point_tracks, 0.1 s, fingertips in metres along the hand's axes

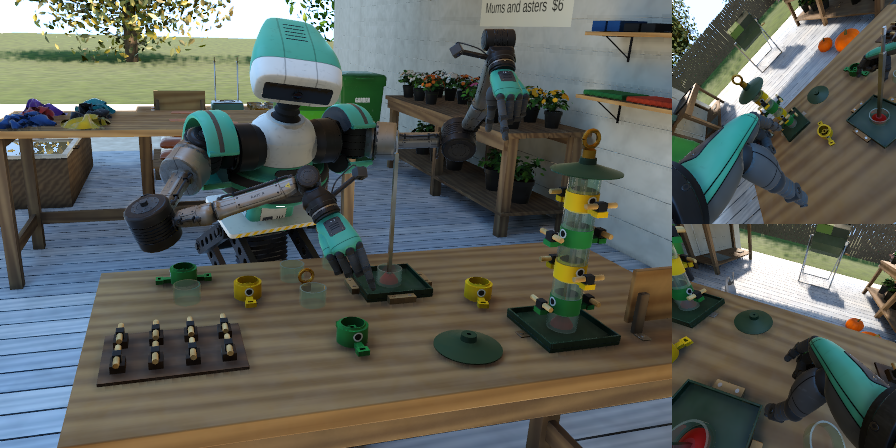R 59 102 1202, 40 84 38, 22 31 -92, 50, tips 15 2 124, 15 91 126, 6 43 74, -10 41 66, -21 40 59. L 361 -208 1344, -3 95 30, -7 -31 95, 72, tips 15 12 123, 15 -106 124, 6 -43 74, -10 -40 66, -21 -39 60. Base. Camera 546, 3 -95 -31
0: (340.7, 223.9, 1.157)
1: (359.7, 267.3, 1.234)
2: (369.1, 280.9, 1.170)
3 thumb: (0.015, 0.002, 0.124)
4 index: (0.015, 0.091, 0.126)
5 middle: (0.006, 0.043, 0.074)
6 ring: (-0.010, 0.041, 0.066)
7 little: (-0.021, 0.040, 0.059)
10: (502.3, 75.2, 1.307)
11: (489.6, 126.9, 1.387)
12: (503.0, 133.4, 1.300)
13 thumb: (0.015, 0.012, 0.123)
14 index: (0.015, -0.106, 0.124)
15 middle: (0.006, -0.043, 0.074)
16 ring: (-0.010, -0.040, 0.066)
17 little: (-0.021, -0.039, 0.060)
base: (0.000, 0.000, 0.000)

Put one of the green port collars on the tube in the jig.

0: (334.5, 226.0, 1.135)
1: (360.3, 273.1, 1.199)
2: (358.8, 287.6, 1.132)
3 thumb: (0.014, 0.002, 0.124)
10: (502.4, 75.0, 1.307)
11: (489.7, 126.8, 1.387)
12: (503.0, 133.3, 1.300)
14 index: (0.016, -0.106, 0.124)
